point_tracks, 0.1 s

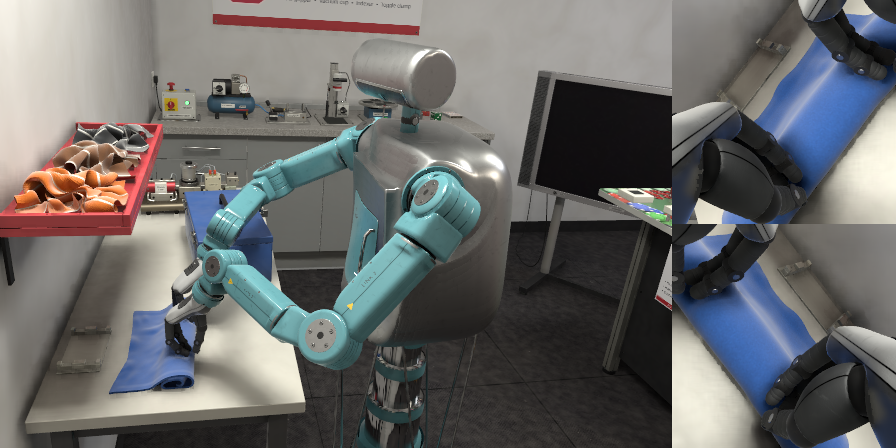R -332 213 1372, 6 91 42, -91 22 -35, 3, tips 15 38 124, 21 57 125, 4 55 125. L -310 264 1245, 7 93 37, 100 -5 -6, 3, tips 15 -37 124, 21 -56 125, 4 -56 125. Base. Camera 768, 6 -93 -37
0: (185.8, 269.1, 1.322)
1: (199.3, 312.1, 1.376)
2: (189.4, 314.8, 1.368)
3: (0.015, 0.038, 0.124)
4: (0.021, 0.057, 0.125)
5: (0.004, 0.055, 0.125)
10: (180.8, 297.1, 1.201)
11: (195.6, 346.3, 1.244)
12: (184.8, 346.7, 1.246)
13: (0.015, -0.037, 0.124)
14: (0.021, -0.056, 0.125)
15: (0.004, -0.056, 0.125)
base: (0.000, 0.000, 0.000)

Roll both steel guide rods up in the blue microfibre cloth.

0: (186.4, 267.1, 1.320)
1: (200.7, 310.0, 1.375)
2: (189.7, 313.0, 1.367)
4: (0.022, 0.059, 0.126)
5: (0.004, 0.059, 0.127)
10: (181.5, 295.9, 1.200)
11: (197.3, 345.1, 1.243)
12: (185.2, 345.7, 1.245)
14: (0.021, -0.059, 0.126)
15: (0.003, -0.059, 0.127)
